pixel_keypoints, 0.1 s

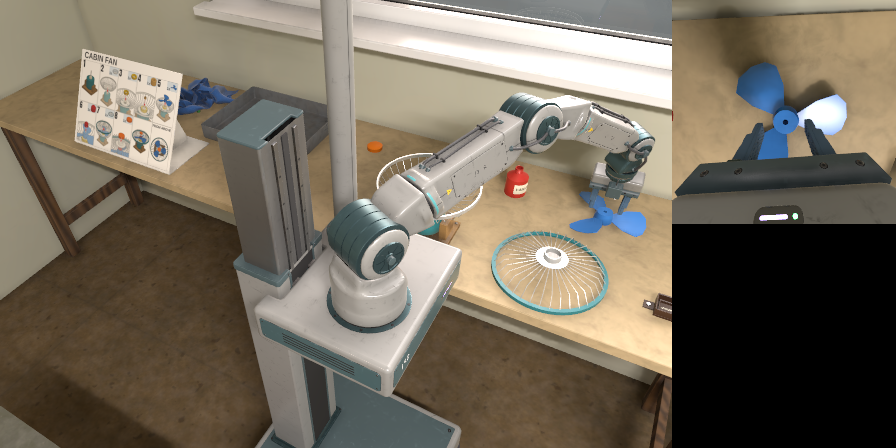R 688 -47 1407, 12 61 78, 89 27 -36, 58. Base. Camera 1753, -5 -75 -66

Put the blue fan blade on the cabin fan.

R780424501 B500500500
